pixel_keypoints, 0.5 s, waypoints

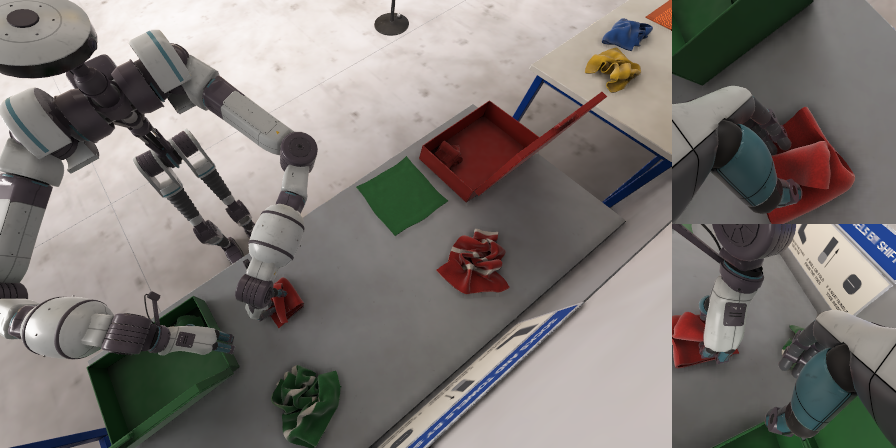R -356 345 945, 7 42 90, 98 11 -13, 56, tips 21 20 154, 30 96 154, 6 96 154. L -211 270 1127, 47 9 88, 66 -70 -28, 48, tips 21 -23 153, 30 -90 155, 6 -92 155. Base. Camera 1988, -7 -42 -90

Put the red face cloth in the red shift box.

R361666500t500500500i500500501m500500501 L415610460446593462433615465t500503500i499494499m500496500 B500500500
